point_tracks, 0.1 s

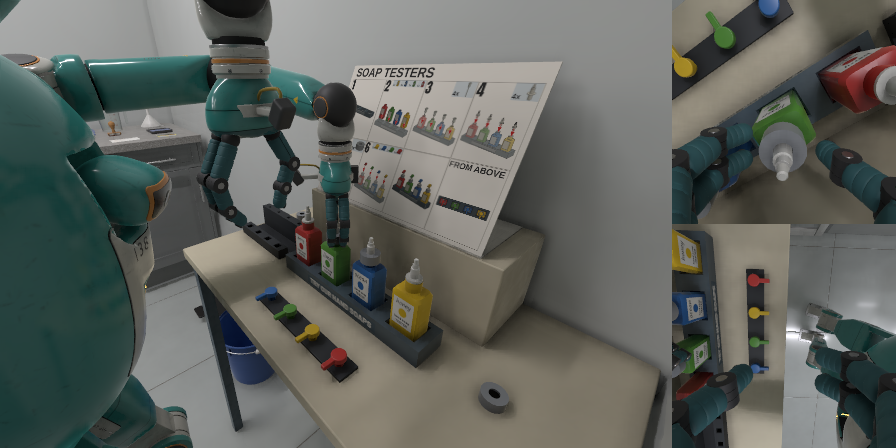R -100 -25 396, 0 90 44, -70 31 -64, 49, tips 0 -33 145, 12 32 147, -12 32 146. L -1 15 615, 0 90 44, -10 -44 89, 49, tips 0 34 145, 12 -33 147, -12 -33 147. Base. Camera 427, 0 -90 -44
0: (245.0, 103.3, 0.343)
1: (278.6, 196.5, 0.418)
2: (232.3, 211.2, 0.374)
3: (0.000, -0.033, 0.145)
4: (0.012, 0.032, 0.147)
5: (-0.012, 0.032, 0.146)
10: (334.3, 172.1, 0.563)
11: (333.0, 223.0, 0.646)
12: (336.3, 239.0, 0.584)
13: (0.000, 0.034, 0.145)
14: (0.012, -0.033, 0.147)
15: (-0.012, -0.033, 0.147)
base: (0.000, 0.000, 0.000)

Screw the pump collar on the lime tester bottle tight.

0: (245.0, 103.2, 0.343)
1: (278.6, 196.4, 0.418)
2: (232.2, 211.1, 0.373)
3: (0.000, -0.033, 0.146)
10: (334.3, 172.1, 0.563)
11: (333.2, 224.0, 0.642)
12: (336.0, 237.9, 0.588)
13: (0.000, 0.030, 0.145)
14: (0.012, -0.028, 0.147)
15: (-0.012, -0.028, 0.147)
